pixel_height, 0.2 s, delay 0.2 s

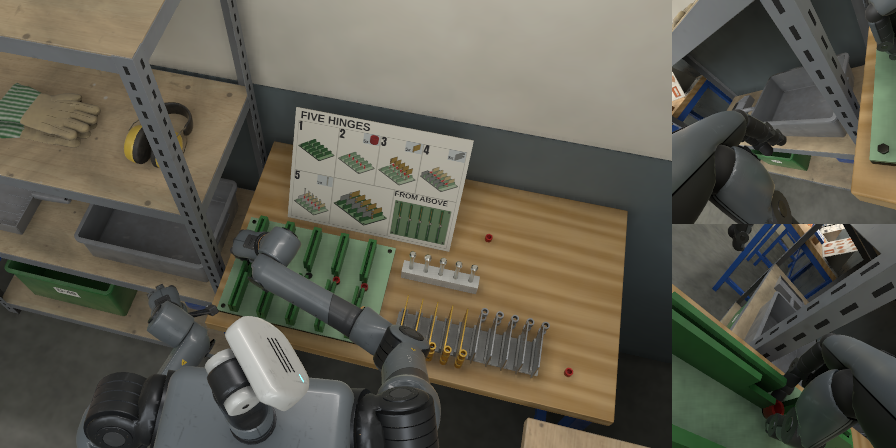R -247 1503 782, 7 97 21, -91 -2 42, 4, tips 17 31 124, 25 59 125, 6 45 65, -13 42 58. L -409 1481 626, 0 100 0, 48 0 -88, 96, tips 17 13 122, 29 -106 123, 6 -107 125, -18 -107 121. Base. Camera 1537, -3 86 50, 100 3 0

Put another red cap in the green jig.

R252258030500500500496t501507499i500493498m500500500r500500500 L178314056 B500500500
